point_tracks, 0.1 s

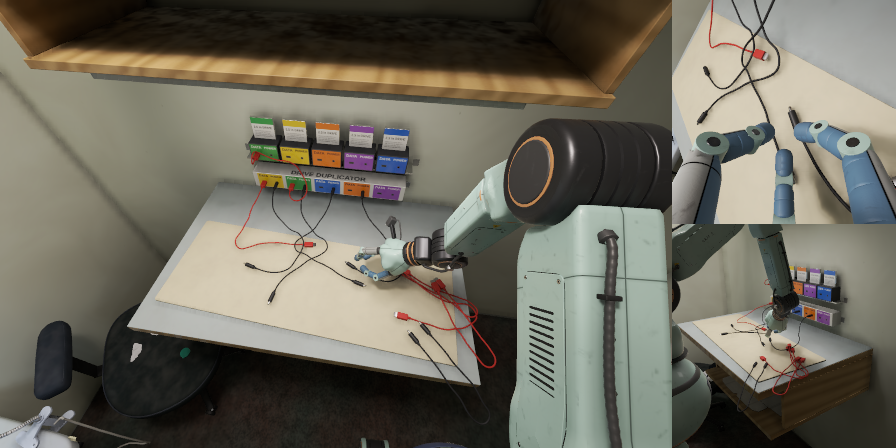R 78 104 782, -67 20 71, 70 48 53, 22, tips 0 -19 147, 17 10 147, -16 10 146. Base. Head 8 50. Camera 1555, 0 -64 -77
0: (398.1, 254.8, 0.697)
1: (357.6, 256.6, 0.771)
2: (367.3, 262.8, 0.794)
3: (0.000, -0.019, 0.147)
4: (0.017, 0.010, 0.147)
5: (-0.016, 0.010, 0.146)
base: (0.000, 0.000, 0.000)
head: (0.141, 0.871)

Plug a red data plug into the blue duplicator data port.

0: (398.2, 258.5, 0.694)
1: (358.3, 256.7, 0.773)
2: (367.4, 264.9, 0.792)
4: (0.016, 0.010, 0.147)
5: (-0.017, 0.010, 0.146)
